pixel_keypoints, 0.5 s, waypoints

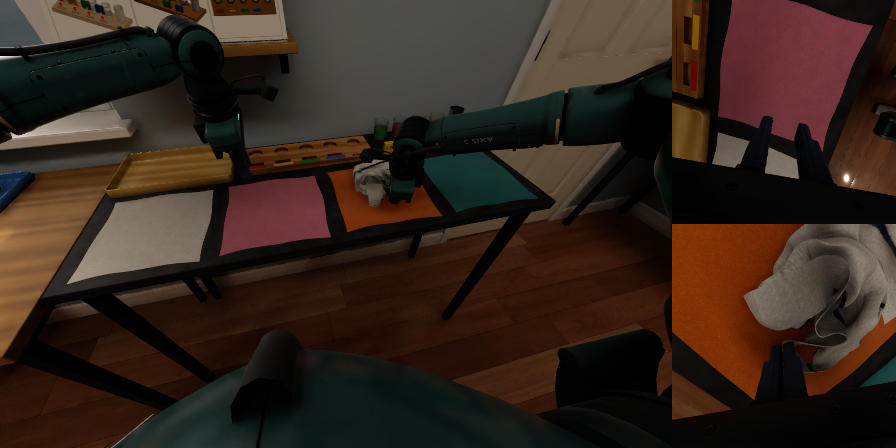R 152 -67 644, 5 42 91, 14 -90 41, 2. L -183 -116 501, 2 53 85, 24 82 -52, 26. Base. Head -12 46. Camera 441, 0 -70 -72

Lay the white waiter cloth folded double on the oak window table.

R567406471558454480559448475 B500500500
